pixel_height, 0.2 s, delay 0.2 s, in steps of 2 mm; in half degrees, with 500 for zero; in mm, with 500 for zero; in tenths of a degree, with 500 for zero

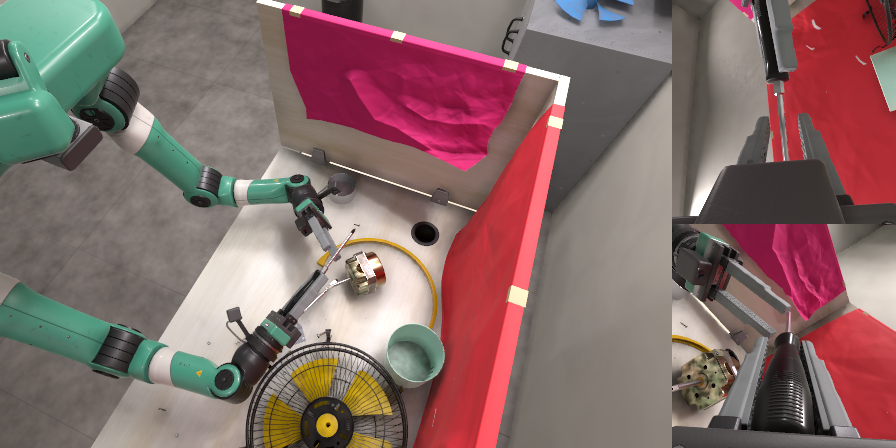R -39 767 320, 62 -11 78, 40 -81 -43, 32. L -13 765 384, 33 -37 -87, 51 85 -16, 28. Base. Camera 1714, 0 86 50, 100 0 0

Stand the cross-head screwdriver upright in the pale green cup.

R317279474500500500491 L334258481498500502472
